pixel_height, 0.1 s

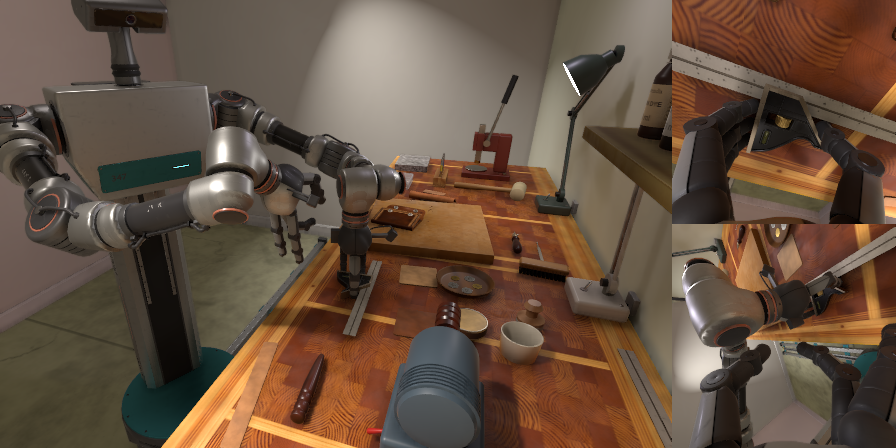R -43 293 732, 49 62 62, -39 79 -48, 30, tips 0 -25 145, 23 102 129, 0 23 146, -23 102 129. L 42 494 791, -1 100 0, -1 0 -100, 69, tips 0 46 145, 23 -35 146, 0 -41 147, -23 -47 146. Base. Camera 512, 0 40 91, 100 0 0

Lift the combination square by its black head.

R313209219500500500499t500500500i500500500m500500500r500500500 L352278022500500500485t500483498i500502500m500509499r500516499 B500500500
